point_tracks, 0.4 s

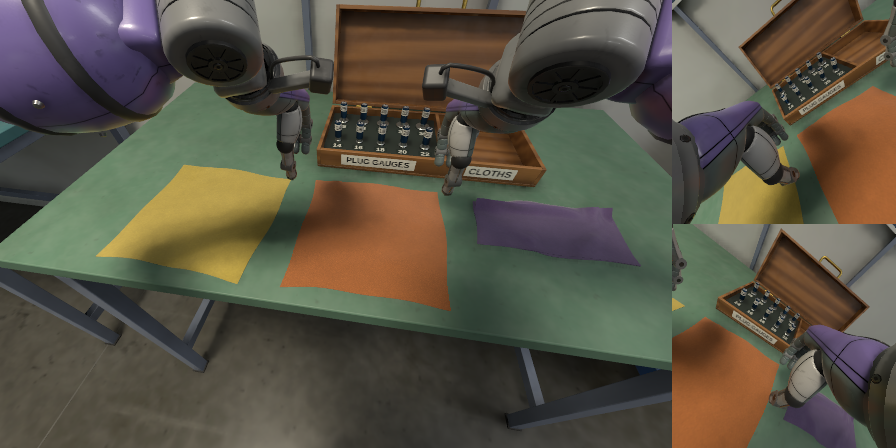R 158 -76 392, 0 65 76, 15 -75 64, 46, tips 15 16 125, 21 78 126, 4 77 125, -12 78 122. L -59 -101 414, 0 65 76, -16 75 -64, 47, tips 15 -16 124, 21 -78 126, 4 -78 126, -13 -78 121. Base. Head 9 49. Camera 388, 0 -66 -75
0: (478.5, 83.1, 0.301)
1: (448.1, 185.5, 0.371)
2: (443.2, 156.3, 0.413)
3: (0.015, 0.016, 0.125)
4: (0.021, 0.078, 0.126)
5: (0.004, 0.077, 0.125)
6: (-0.012, 0.078, 0.122)
10: (284.1, 71.6, 0.323)
11: (289.8, 170.3, 0.393)
12: (300.9, 144.0, 0.436)
13: (0.015, -0.016, 0.124)
14: (0.021, -0.078, 0.126)
15: (0.004, -0.078, 0.126)
16: (-0.013, -0.078, 0.121)
base: (0.000, 0.000, 0.000)
head: (0.151, 0.850)

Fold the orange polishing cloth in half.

0: (477.2, 90.0, 0.306)
1: (447.7, 190.8, 0.374)
2: (442.5, 159.8, 0.419)
3: (0.015, 0.014, 0.125)
4: (0.021, 0.080, 0.126)
5: (0.004, 0.079, 0.125)
6: (-0.012, 0.080, 0.122)
10: (285.7, 78.2, 0.328)
11: (290.7, 175.5, 0.396)
12: (302.2, 147.5, 0.442)
13: (0.015, -0.014, 0.124)
14: (0.021, -0.080, 0.126)
15: (0.004, -0.080, 0.126)
16: (-0.013, -0.080, 0.121)
